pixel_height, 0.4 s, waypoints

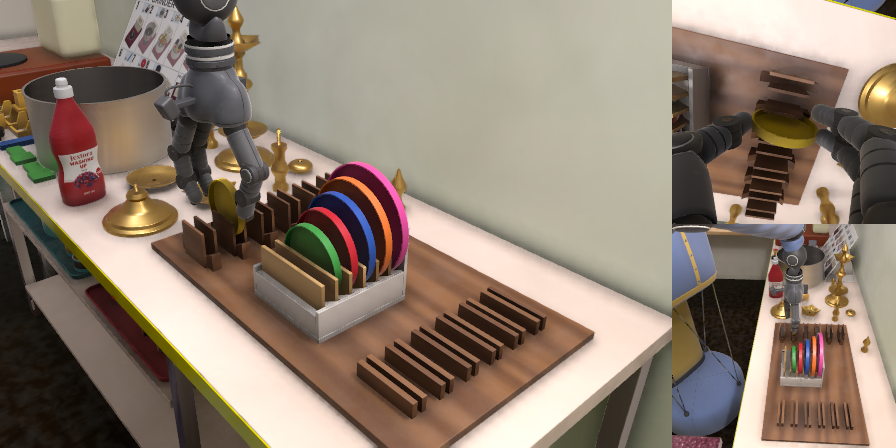R -153 376 779, 0 100 0, -75 0 66, 68, tips 0 -46 176, 15 40 177, -15 48 178. Camera 471, 0 47 88, 100 0 0

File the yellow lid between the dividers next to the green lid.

R224165155500500500484t500508499i500498500m500489499
